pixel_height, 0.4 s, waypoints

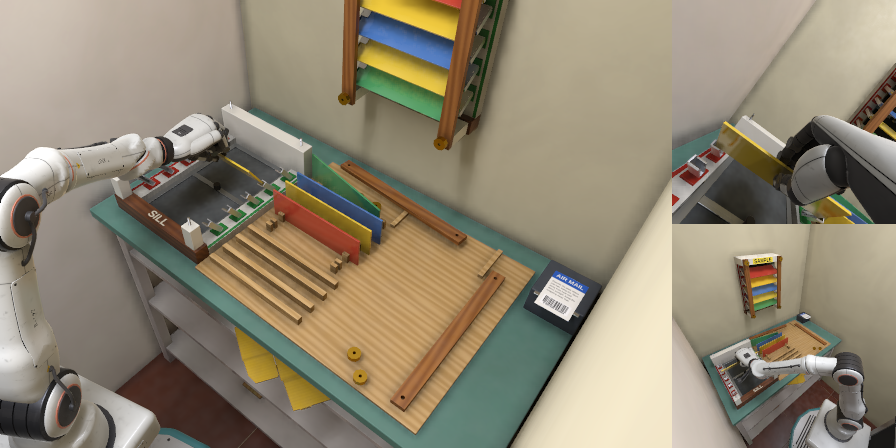R -297 910 1134, 31 86 40, 52 -51 68, 0, tips 21 57 176, 33 77 178, 9 77 177, -15 61 79, -31 60 72. Base. Camera 1034, 1 72 70, 100 -2 0

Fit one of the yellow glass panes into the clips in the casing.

R216153118501499498500t502533486i496481492m498484492r500500500l501499501 B500500500
